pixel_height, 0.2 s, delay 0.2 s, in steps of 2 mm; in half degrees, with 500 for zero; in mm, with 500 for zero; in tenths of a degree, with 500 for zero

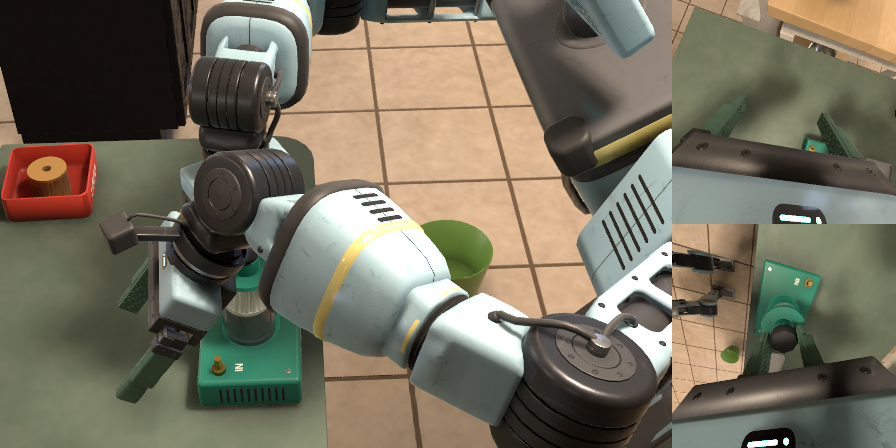R -107 805 849, -1 100 0, -87 -1 -50, 35. L -192 732 644, -57 82 -8, -13 0 99, 100. Base. Camera 1786, 0 67 74, 100 0 0

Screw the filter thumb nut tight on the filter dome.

R243247490499604500492 L132342527 B500500500
